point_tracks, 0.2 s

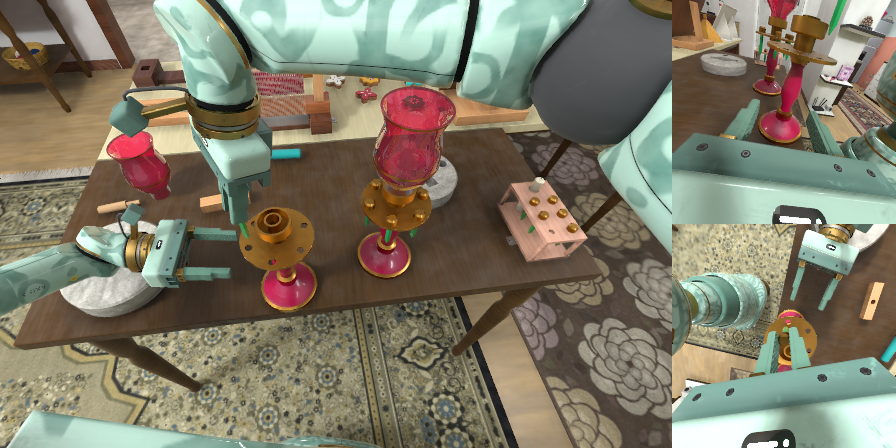R -131 -21 418, -16 68 72, -55 -66 51, 16. L -191 52 571, 99 3 12, 5 80 -60, 66. Base. Camera 600, 0 -60 -80
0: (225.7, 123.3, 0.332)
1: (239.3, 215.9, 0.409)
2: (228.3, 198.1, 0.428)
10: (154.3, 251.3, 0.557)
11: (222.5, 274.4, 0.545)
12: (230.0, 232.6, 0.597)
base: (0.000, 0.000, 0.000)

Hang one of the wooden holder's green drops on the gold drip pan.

0: (230.8, 135.8, 0.347)
1: (240.2, 218.6, 0.429)
2: (234.1, 208.7, 0.439)
10: (154.4, 251.4, 0.557)
11: (222.6, 274.5, 0.545)
12: (230.1, 232.7, 0.596)
